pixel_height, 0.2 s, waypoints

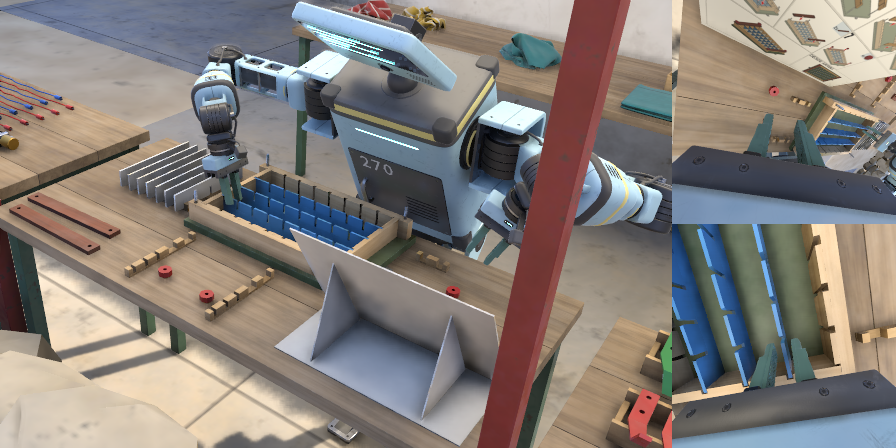R -212 906 1629, 21 97 -14, -58 0 -81, 21. L 320 752 1183, -35 90 25, -83 -43 35, 30. Base. Camera 960, 3 51 86, 100 -5 0

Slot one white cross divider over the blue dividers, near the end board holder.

R232188078499500499500 L480251208
